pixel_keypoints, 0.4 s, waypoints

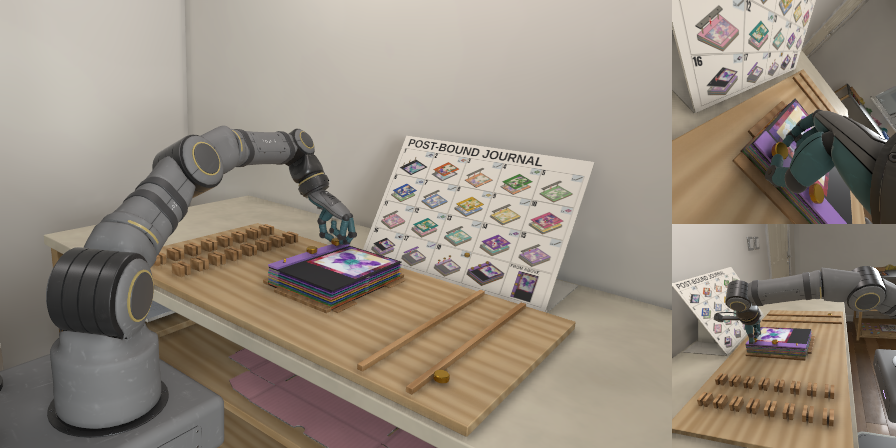R -1 43 1166, -5 96 28, 81 21 -55, 8, tips 16 24 90, 15 53 91, 5 38 53. Base. Camera 1254, 5 -96 -28

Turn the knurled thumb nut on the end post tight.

R502445500494528498503531502t500500500i500500500m500500500 B500500500
